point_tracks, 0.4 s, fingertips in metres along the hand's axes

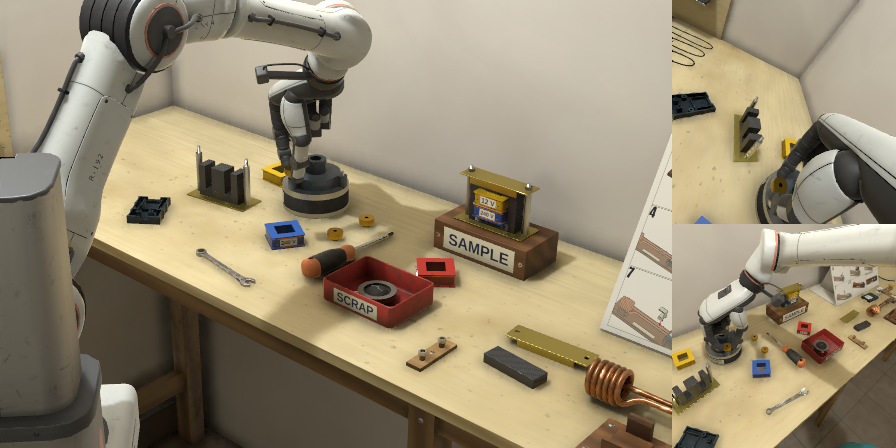R -72 -96 1847, -2 90 43, -38 -41 83, 8, tips 21 45 176, 22 87 178, 9 62 96, -14 57 85, -30 57 77. Base. Camera 799, 1 -90 -43
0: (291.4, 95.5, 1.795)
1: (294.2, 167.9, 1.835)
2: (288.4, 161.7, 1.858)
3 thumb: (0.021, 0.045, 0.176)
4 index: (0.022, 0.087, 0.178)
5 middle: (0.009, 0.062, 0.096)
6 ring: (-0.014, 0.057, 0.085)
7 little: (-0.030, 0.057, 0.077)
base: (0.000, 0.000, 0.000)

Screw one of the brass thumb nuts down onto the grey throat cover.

0: (289.9, 94.5, 1.793)
1: (289.9, 166.0, 1.836)
2: (291.6, 161.3, 1.854)
3 thumb: (0.023, 0.057, 0.173)
4 index: (0.024, 0.075, 0.175)
5 middle: (0.009, 0.062, 0.091)
6 ring: (-0.015, 0.058, 0.081)
7 little: (-0.030, 0.059, 0.073)
